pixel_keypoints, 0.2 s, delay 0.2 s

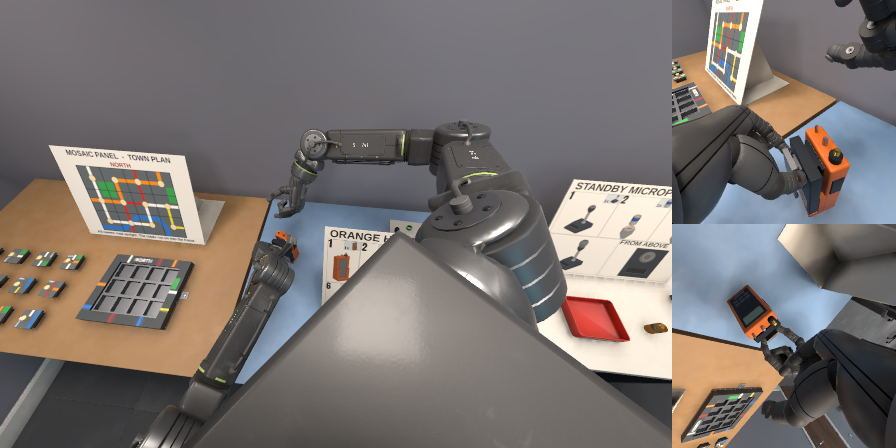R -163 -44 637, -91 30 29, 36 92 18, 20, tips 13 17 104, 13 62 106, 6 37 62, -8 34 56, -18 33 50. L -172 72 698, 25 4 97, 91 35 -25, 14, tips 15 -21 104, 13 -58 105, 5 -38 53, -9 -36 47, -18 -35 43. Base. Head -45 57. Camera 737, 0 -54 -84

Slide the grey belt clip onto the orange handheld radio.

R478451499t500500500i500500500m500500500r500500500l501500499 L411542459443542463429533468t499509500i500490500m500502506r500501503l500501503 B500500500 E501500
